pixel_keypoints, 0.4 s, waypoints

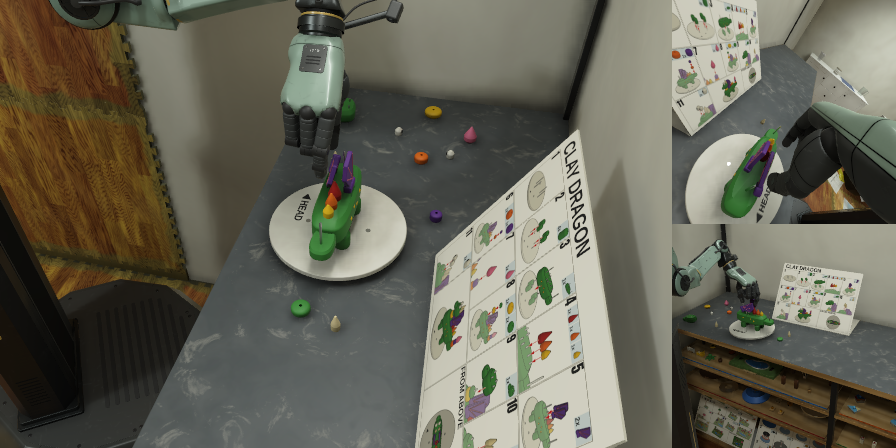R -14 -104 900, 2 75 67, -22 65 -73, 32, tips 19 21 149, 20 92 150, 8 53 89, -13 48 80. Base. Camera 715, -1 -72 -69

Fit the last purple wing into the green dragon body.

R484262544498369526492395498t500486500i500514500m500500500r500500501 B500500500
